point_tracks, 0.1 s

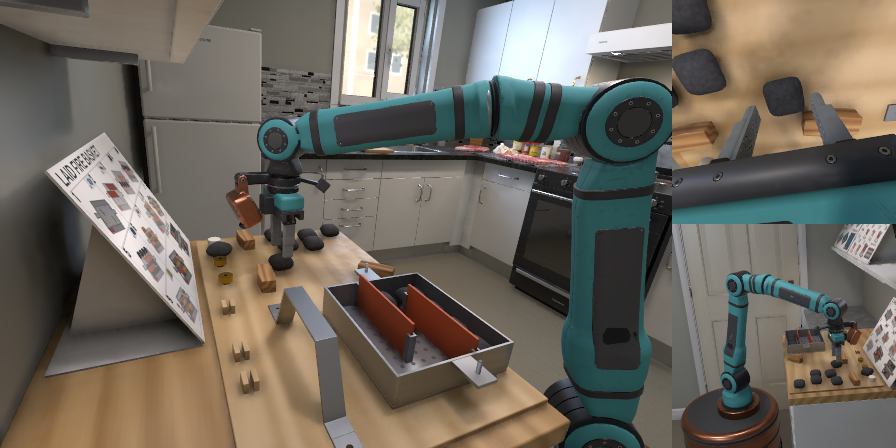R -116 46 753, -7 94 32, 50 31 -81, 57. Camera 355, 7 -94 -32
0: (282.0, 189.8, 0.715)
1: (274.2, 238.2, 0.784)
2: (287.7, 251.3, 0.722)

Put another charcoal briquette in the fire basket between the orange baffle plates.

0: (281.6, 195.2, 0.718)
1: (273.9, 242.9, 0.788)
2: (287.3, 256.4, 0.725)
